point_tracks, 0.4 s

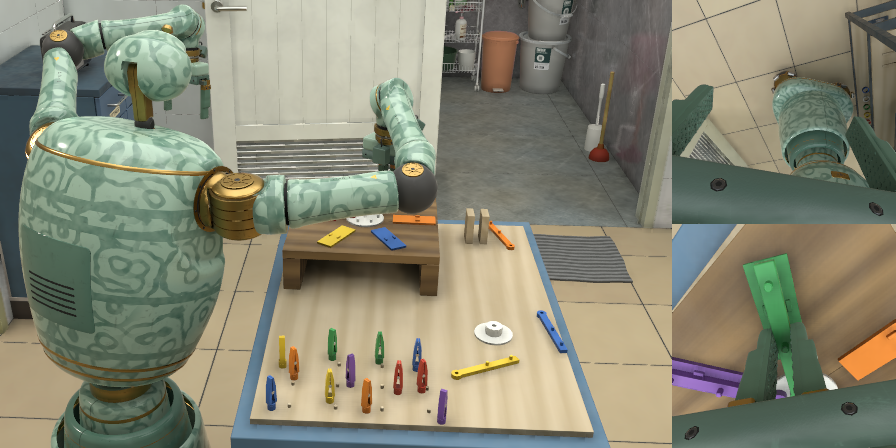R 115 -73 1787, 0 90 44, 82 26 -51, 13. L -374 -285 2024, -6 93 37, 84 25 -48, 110. Base. Camera 864, 1 -90 -44
0: (389.1, 138.3, 1.734)
1: (381.0, 188.0, 1.796)
2: (393.6, 191.6, 1.779)
10: (184.7, 60.2, 1.980)
11: (204.9, 113.2, 1.993)
12: (165.5, 103.9, 2.055)
base: (0.000, 0.000, 0.000)

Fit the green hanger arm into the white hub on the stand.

0: (388.5, 141.6, 1.737)
1: (382.8, 191.8, 1.796)
2: (390.6, 193.9, 1.786)
10: (184.6, 60.2, 1.980)
11: (204.9, 113.2, 1.993)
12: (165.5, 103.9, 2.055)
